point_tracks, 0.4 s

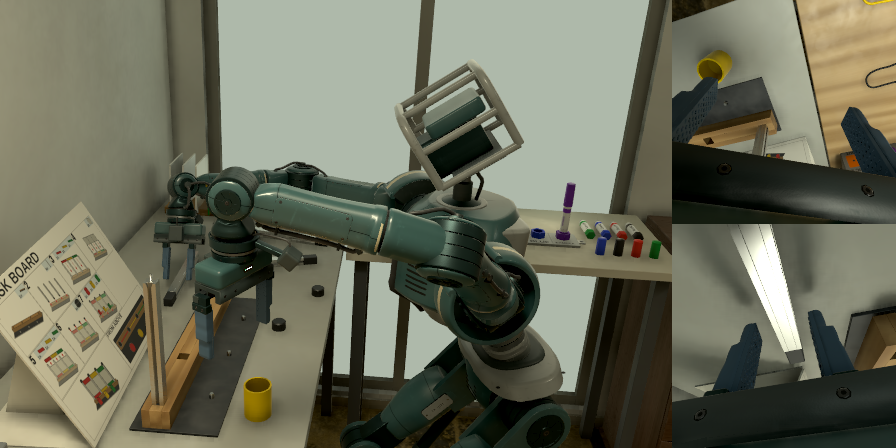R -370 119 1630, -5 100 -6, 100 4 -3, 42. L -143 153 999, -4 93 37, -56 29 -78, 110. Base. Camera 763, 3 -93 -37
0: (179.7, 222.6, 1.637)
1: (163.5, 273.1, 1.631)
2: (190.0, 274.4, 1.630)
10: (233.6, 253.8, 0.954)
11: (203.2, 349.8, 0.948)
12: (264.0, 312.3, 1.049)
base: (0.000, 0.000, 0.000)

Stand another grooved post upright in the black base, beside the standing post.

0: (180.0, 229.3, 1.644)
1: (166.5, 279.9, 1.638)
2: (187.7, 280.8, 1.636)
10: (233.5, 253.9, 0.954)
11: (203.1, 349.9, 0.948)
12: (264.0, 312.4, 1.049)
